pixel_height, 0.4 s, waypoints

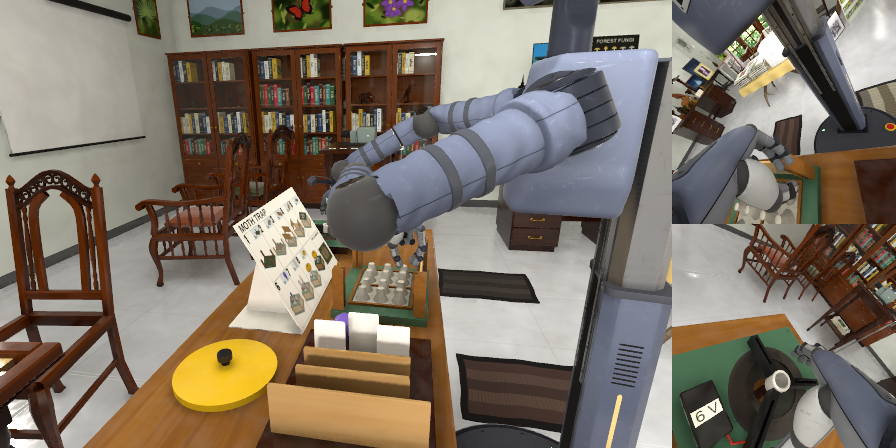R -32 419 1389, 0 100 -1, -32 1 95, 96, tips 15 -32 111, 21 125 111, 4 125 113, -12 126 109, -30 121 88. L 150 345 814, 3 100 5, -96 4 -29, 19, tips 15 -30 124, 24 -64 126, 6 -64 125, -10 -40 66, -22 -40 58. Base. Camera 501, -1 30 95, 100 2 0

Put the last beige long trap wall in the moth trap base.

R329219082t500500499i500500500m500501501r500500500l501500500 L387289156497450500501t499500500i500500500m500500500r500500500l501501501 B500500500
